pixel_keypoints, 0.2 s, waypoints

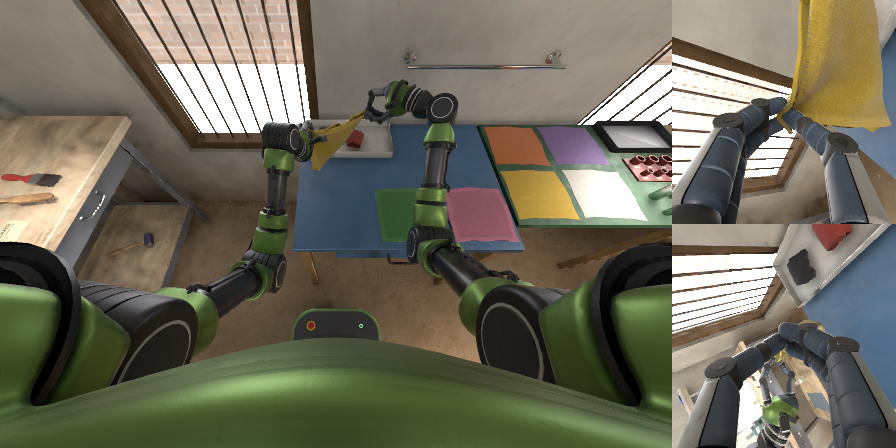R 109 -369 723, -58 -15 80, 49 72 49, 0, tips 0 -6 142, 12 3 144, -12 8 145. L -92 -318 771, 12 -68 72, 26 72 64, 0, tips 0 7 146, 12 -5 148, -12 -5 147. Base. Head 0 63. Camera 1575, 0 -45 -89

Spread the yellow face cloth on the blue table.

R563316517532329515535338515t500505498i500498499m500492497 L462379494473363500470350491t500483492i500512494m500513494 B500500500 E501500
